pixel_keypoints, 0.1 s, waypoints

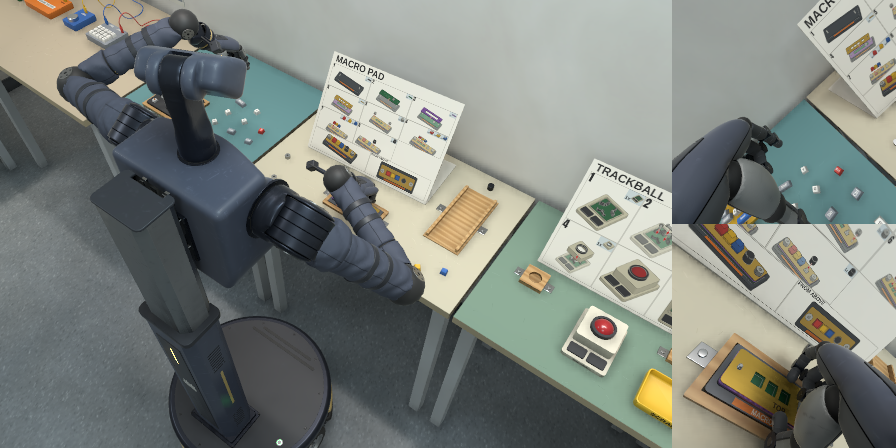R 59 -52 1598, 0 65 76, 63 -59 51, 22, tips 16 21 106, 17 73 107, 6 43 67, -10 41 60, -21 40 54. L -294 -429 1608, 1 62 78, -72 55 -42, 66, tips 15 10 124, 15 -98 126, 6 -44 75, -10 -40 66, -22 -39 60. Base. Camera 1236, -1 -62 -78

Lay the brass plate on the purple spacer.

R521425499514479498525463501t500499500i500500499m500500500r500500500l501500501 L397232506393295508413278504t500490501i500510497m500500500r500500500l500500500 B500500500
